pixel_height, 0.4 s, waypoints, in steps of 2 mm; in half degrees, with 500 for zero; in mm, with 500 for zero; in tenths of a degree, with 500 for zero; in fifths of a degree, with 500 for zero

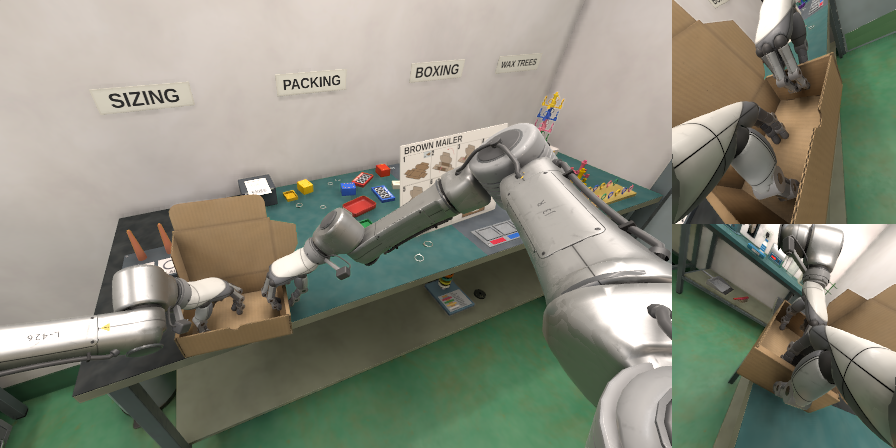R -121 588 468, -14 99 -2, -97 -14 -20, 11, tips 17 38 132, 26 65 134, 7 66 134, -11 46 64. L -263 609 433, 0 100 2, -55 1 -84, 65, tips 12 -8 133, 26 -90 135, 7 -90 135, -11 -43 69. Base. Head -23 37. Camera 1446, 0 60 80, 100 0 0

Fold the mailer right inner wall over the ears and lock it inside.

R285300430495500516489t503538482i497483494m499483492r500501498 L223322413500500500497t500496500i500499500m500501500r500500500 B500500500
